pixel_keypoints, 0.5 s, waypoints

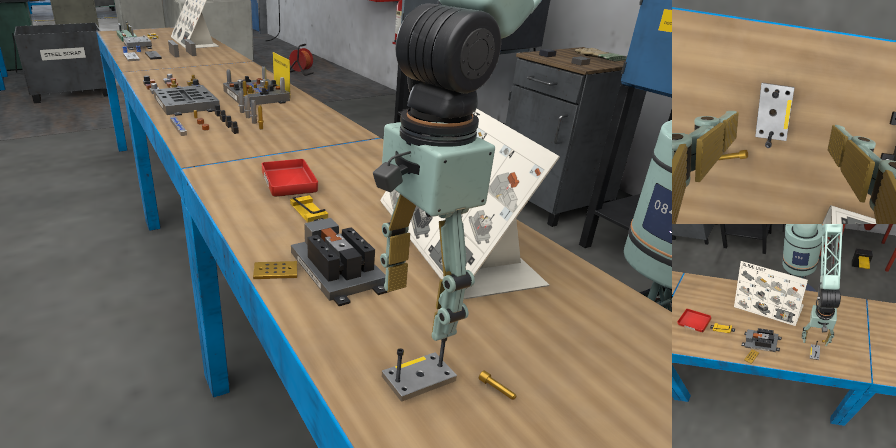R 116 105 752, -2 88 47, -44 -43 79, 108. Camera 580, 1 -88 -47

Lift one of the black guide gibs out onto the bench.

R514414677531543675495492655
